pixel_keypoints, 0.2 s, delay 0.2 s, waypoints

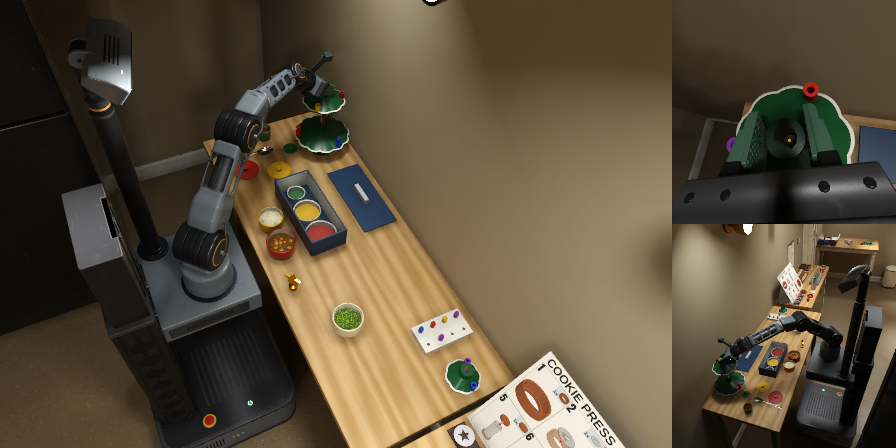R -35 -460 1783, 54 -4 84, 68 61 -41, 37. Base. Camera 1397, 6 -61 -79

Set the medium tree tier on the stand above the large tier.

R467304525484308523493318525
